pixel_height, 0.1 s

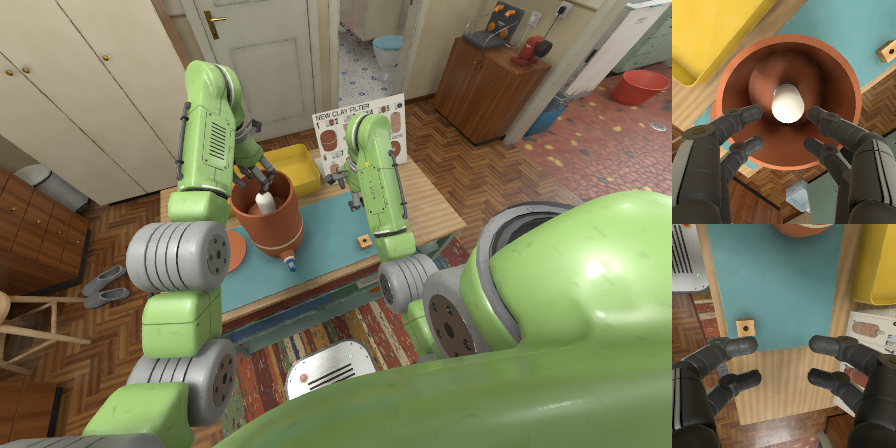R 48 554 461, -8 98 18, -38 -20 90, 45, tips 19 -31 131, 18 30 130, -18 31 131, -18 -31 131. L -221 478 441, 1 100 2, 93 0 -37, 44, tips 19 30 147, 18 -30 147, -18 -30 147, -18 30 147. Base. Camera 811, 0 84 54, 100 0 0

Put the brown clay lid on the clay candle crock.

R351194257500500500501t500500500i500500500m500501500r500500500 L233179341506482497502t500501501i500499500m500499500r500501500 B500500500
